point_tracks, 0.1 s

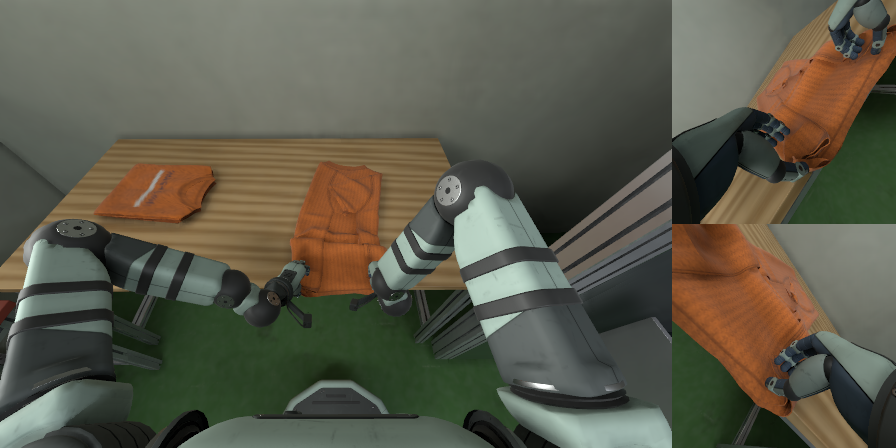R 108 165 726, 0 50 86, -3 -86 50, 19, tips 12 24 104, 18 55 105, 3 55 105, -11 56 102. L -92 160 675, 7 45 89, -27 87 -42, 44, tips 13 -11 104, 18 -68 105, 4 -68 105, -11 -68 102. Base. Head 0 52. Camera 689, 0 -62 -79
0: (378.2, 264.5, 0.623)
1: (372.8, 285.8, 0.716)
2: (371.3, 272.8, 0.736)
3: (0.012, 0.024, 0.104)
4: (0.018, 0.055, 0.105)
5: (0.003, 0.055, 0.105)
6: (-0.011, 0.056, 0.102)
10: (291.0, 269.2, 0.569)
11: (297.1, 293.3, 0.662)
12: (304.8, 270.4, 0.689)
13: (0.013, -0.011, 0.104)
14: (0.018, -0.068, 0.105)
15: (0.004, -0.068, 0.105)
16: (-0.011, -0.068, 0.102)
base: (0.000, 0.000, 0.000)
head: (-0.001, 0.906)

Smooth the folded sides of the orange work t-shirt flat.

0: (378.2, 264.1, 0.626)
1: (372.4, 282.7, 0.724)
2: (371.6, 275.3, 0.735)
3: (0.012, 0.028, 0.104)
4: (0.018, 0.050, 0.105)
5: (0.003, 0.050, 0.105)
6: (-0.011, 0.052, 0.102)
10: (291.1, 269.0, 0.569)
11: (297.2, 293.2, 0.662)
12: (304.8, 270.4, 0.689)
15: (0.004, -0.067, 0.105)
head: (0.002, 0.907)
